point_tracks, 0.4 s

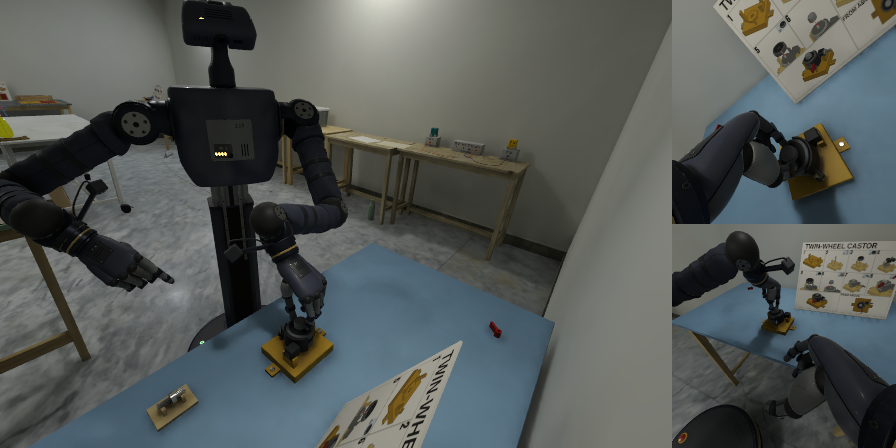R -390 106 658, 32 50 81, 82 29 -50, 45, tips 15 5 124, 15 88 125, 6 43 74, -10 40 66, -21 39 59. L -74 202 633, -5 90 44, -79 -30 53, 14, tips 16 -26 124, 15 -66 126, 6 -44 74, -10 -40 66, -22 -39 60. Base. Camera 549, 5 -90 -44
0: (106.4, 247.6, 0.561)
1: (149.7, 266.1, 0.674)
2: (165.2, 277.1, 0.642)
3: (0.015, 0.005, 0.124)
4: (0.015, 0.088, 0.125)
5: (0.006, 0.043, 0.074)
6: (-0.010, 0.040, 0.066)
7: (-0.021, 0.039, 0.059)
10: (299.6, 271.8, 0.580)
11: (294.0, 315.0, 0.642)
12: (305.8, 322.6, 0.624)
13: (0.016, -0.026, 0.124)
14: (0.015, -0.066, 0.126)
15: (0.006, -0.044, 0.074)
16: (-0.010, -0.040, 0.066)
17: (-0.022, -0.039, 0.060)
base: (0.000, 0.000, 0.000)

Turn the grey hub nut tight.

0: (106.6, 247.4, 0.562)
1: (149.8, 266.0, 0.674)
2: (165.3, 276.9, 0.642)
5: (0.006, 0.044, 0.073)
10: (299.7, 271.9, 0.580)
11: (296.7, 316.4, 0.638)
12: (303.2, 321.2, 0.627)
13: (0.016, -0.034, 0.123)
14: (0.016, -0.056, 0.123)
15: (0.006, -0.044, 0.072)
16: (-0.010, -0.040, 0.064)
17: (-0.021, -0.039, 0.058)
